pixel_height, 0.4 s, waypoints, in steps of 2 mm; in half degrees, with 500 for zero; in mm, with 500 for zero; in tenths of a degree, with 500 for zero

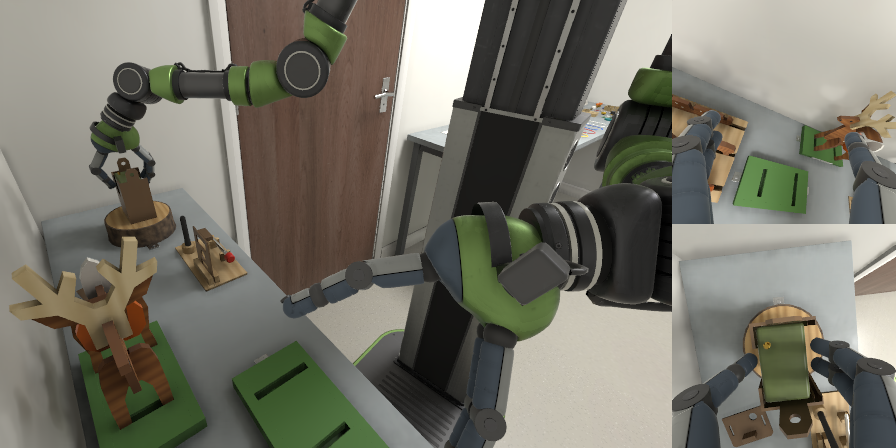R -483 364 762, -13 97 21, 79 -3 61, 56, tips 0 -37 145, 12 36 147, -12 36 147. L 33 217 144, -71 62 -35, -67 -41 62, 126, tips 0 75 145, 12 -74 147, -12 -74 147. Base. Camera 1312, 3 52 85, 100 -5 0

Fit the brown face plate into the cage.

R123153506497497505507t500496500i500504500m500504500 L367384548 B500500500
